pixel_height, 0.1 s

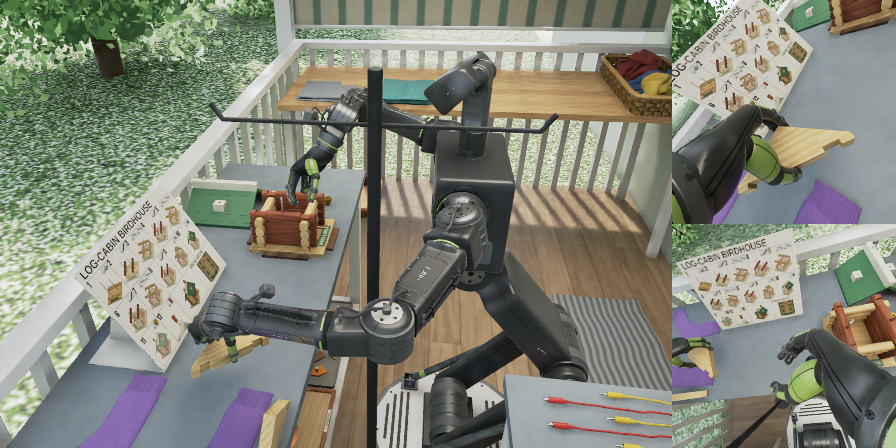R -100 659 1186, -6 70 -71, -79 40 47, 37, tips 15 21 124, 23 72 125, 6 73 125, -10 40 66, -21 39 60. L -265 838 866, 4 99 11, 63 6 -77, 63, tips 15 -6 124, 24 -84 125, 5 -84 125, -10 -43 56, -22 -42 51. Base. Camera 942, -1 53 85, 100 3 0

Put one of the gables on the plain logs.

R297206270484505493501t500500500i500500500m500501500r500501500l500500500 L231329118499516509485t501480499i498510499m501509499r500499500l500500500 B500500500
